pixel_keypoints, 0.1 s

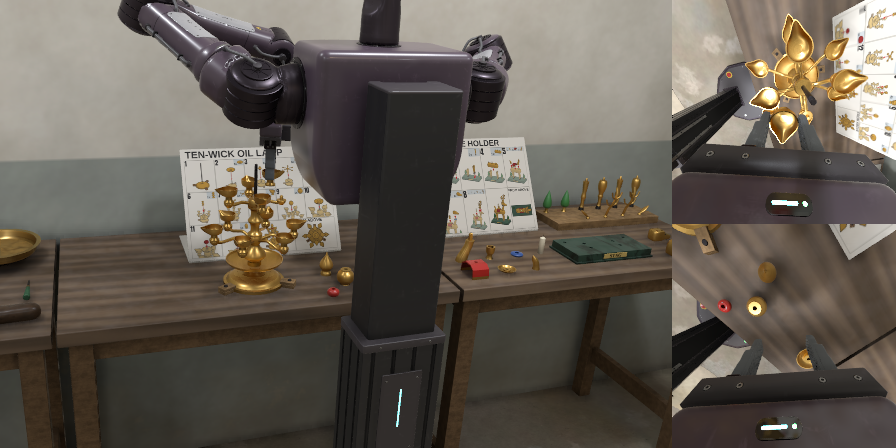R 85 8 1751, -7 93 35, 30 -32 90, 62. L -151 -120 1607, -6 94 34, -4 -34 94, 39. Base. Camera 1536, 6 -93 -35

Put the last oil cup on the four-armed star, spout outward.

R537435500528511500537495500 L447349529444419525448428532 B500500500
